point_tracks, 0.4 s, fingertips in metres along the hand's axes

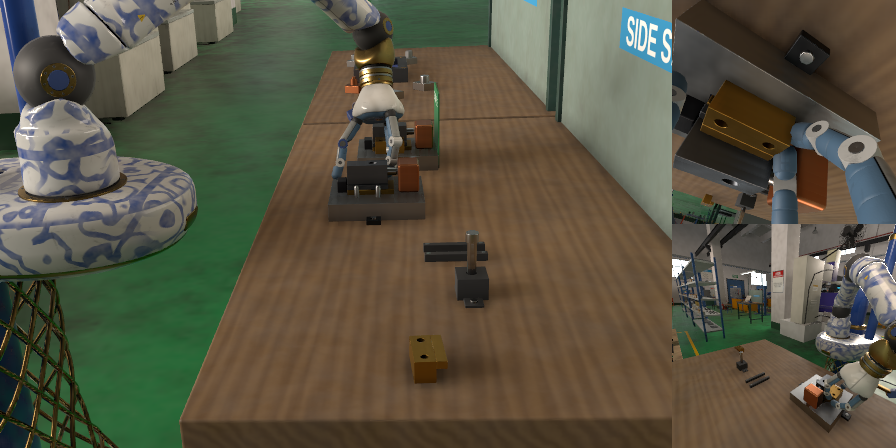R 82 -98 1397, 6 99 -8, 100 -7 -2, 55, tips 0 -81 147, 7 9 147, -12 8 145. Base. Camera 449, -5 -94 -35
0: (376.7, 101.6, 1.407)
1: (360.3, 169.3, 1.398)
2: (402.4, 166.5, 1.396)
3 thumb: (0.000, -0.081, 0.147)
4 index: (0.007, 0.009, 0.147)
5 middle: (-0.012, 0.008, 0.145)
base: (0.000, 0.000, 0.000)

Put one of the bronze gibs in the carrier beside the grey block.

0: (377.5, 82.5, 1.396)
1: (359.3, 151.0, 1.389)
2: (405.5, 147.6, 1.387)
3 thumb: (0.000, -0.085, 0.146)
4 index: (0.009, 0.003, 0.146)
5 middle: (-0.018, 0.014, 0.148)
